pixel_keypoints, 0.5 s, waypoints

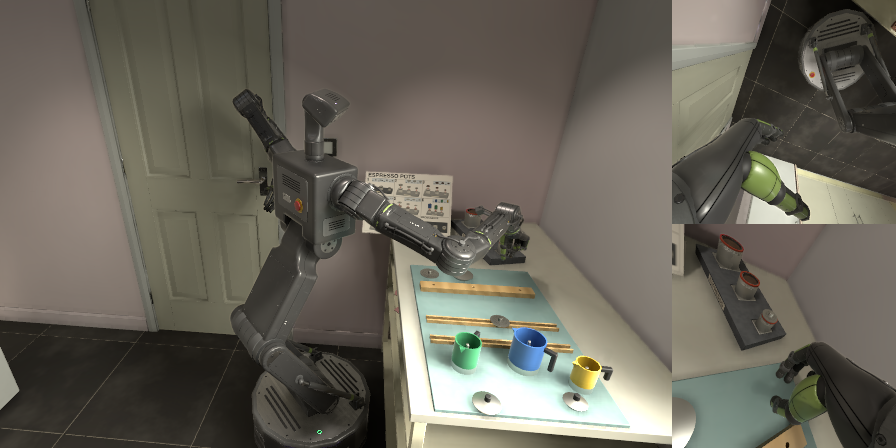R 605 110 1389, -1 90 43, 74 -28 61, 26, tips 15 27 124, 24 67 125, 6 67 125, -10 41 66, -21 39 60. L -291 -104 1690, -51 60 -61, -1 -72 -70, 96, tips 15 12 123, 21 -106 124, 4 -106 125, -13 -107 122, -28 -104 102. Base. Camera 785, 2 -91 -42

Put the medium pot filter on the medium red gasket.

R674547378666604373665589392t500500500i500499500m500499500r500500500l500500500 L448440499 B500500500
